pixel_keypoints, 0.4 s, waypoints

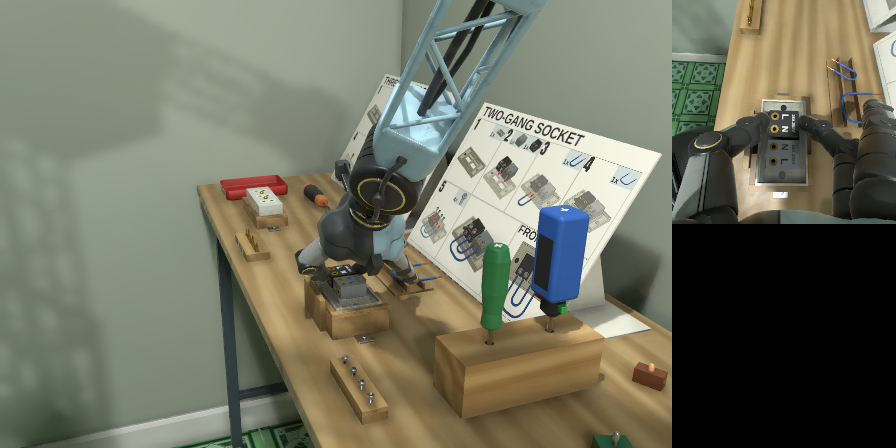R 9 68 934, -20 48 86, 95 -13 29, 36, tips 0 -31 175, 30 107 171, 0 28 178, -30 107 171. Camera 459, 0 -94 -35

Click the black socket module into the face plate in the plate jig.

R523509499486569498523560500t500496500i500501500m500503500r500501500
